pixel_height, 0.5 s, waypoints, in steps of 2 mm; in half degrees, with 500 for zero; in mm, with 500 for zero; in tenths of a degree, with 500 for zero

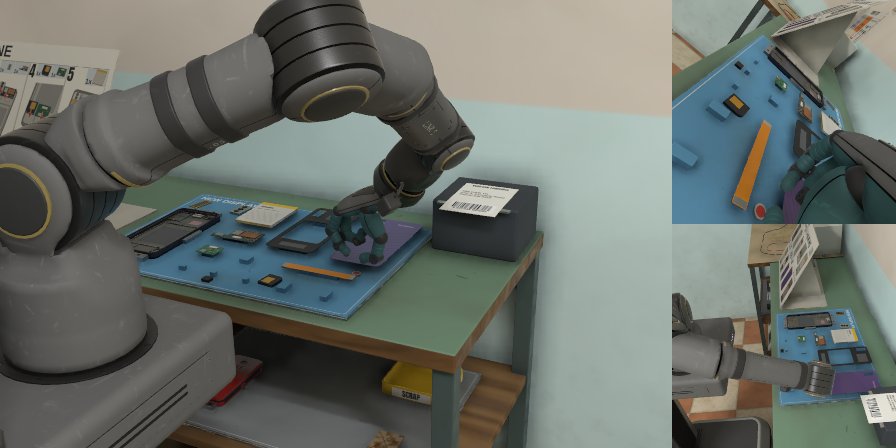R 14 431 971, -5 100 4, -74 -6 66, 9, tips 14 24 91, 15 54 92, 6 36 62. Base. Camera 1278, -1 36 93, 100 3 0

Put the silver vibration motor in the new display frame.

R354277411500501500501t500500501i500500500m500500500 B500500500
